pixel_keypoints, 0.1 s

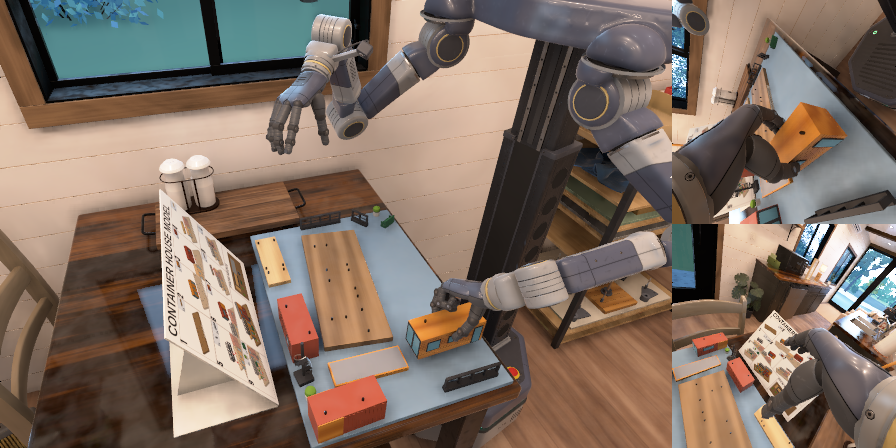R -58 -159 869, 4 95 31, -61 27 -74, 96, tips 15 -12 123, 21 106 124, 4 106 125, -13 107 122, -28 104 102. L 230 202 902, -38 81 45, 33 57 -75, 51, tips 16 -14 124, 24 -80 126, 6 -80 125, -10 -43 56, -22 -42 51. Base. Camera 787, 1 -80 -61

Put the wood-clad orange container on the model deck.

R466284500488373500449385500 L642573494618655501604625488t501478496i499511499m500511498r500499500l501501501 B500500500
